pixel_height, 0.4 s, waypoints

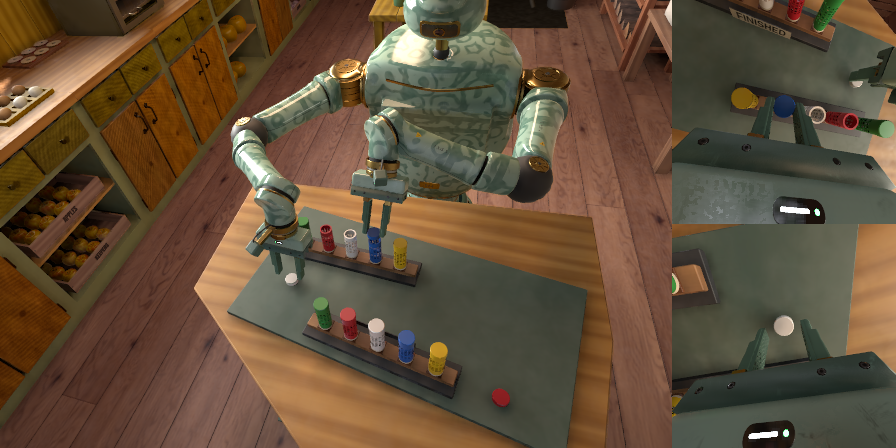R -189 755 556, -6 99 -16, -93 0 36, 46. L 11 669 588, -18 87 -47, -93 0 36, 27. Base. Camera 808, -8 74 67, 99 11 0

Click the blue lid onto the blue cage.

R290273042 L374231129500500500492 B500500500
